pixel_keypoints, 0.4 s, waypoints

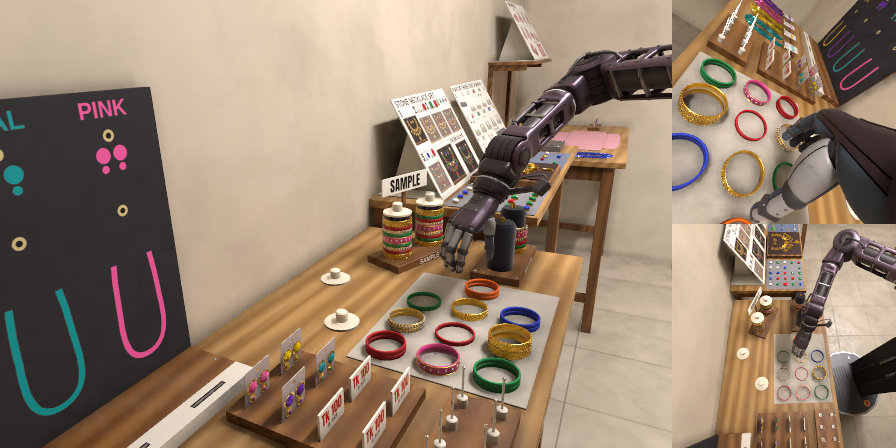R 247 65 879, 5 95 32, -81 22 -54, 74, tips 13 -4 105, 18 83 105, 4 83 105, -10 82 103, -23 81 89. Base. Camera 454, -4 -95 -32

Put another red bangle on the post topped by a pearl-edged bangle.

R619522421634610425598635424i500500500m500500500r500500500l500503499 B500500500
